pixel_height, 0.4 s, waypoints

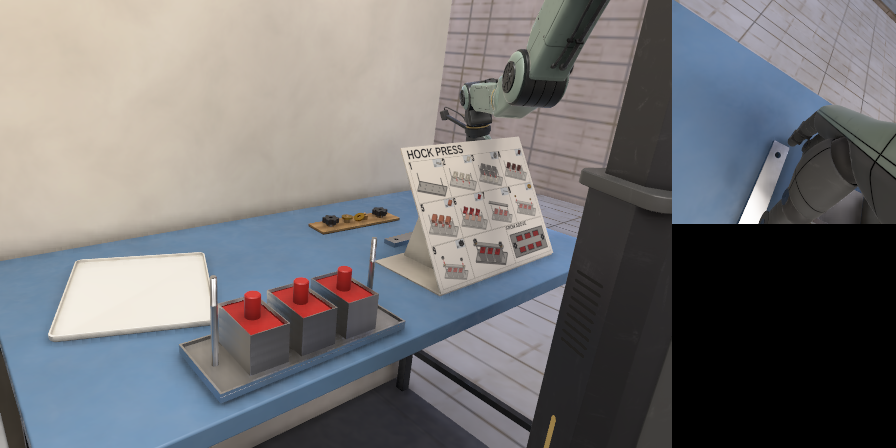R 371 355 1318, -35 90 -25, 80 43 42, 83, tips 20 -13 147, 20 125 148, 8 52 90, -13 48 80. Base. Camera 448, 2 33 94, 100 -6 0

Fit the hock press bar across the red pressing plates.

R466194087500505501499t499501500i500500500m500500500r500500500 B500500500
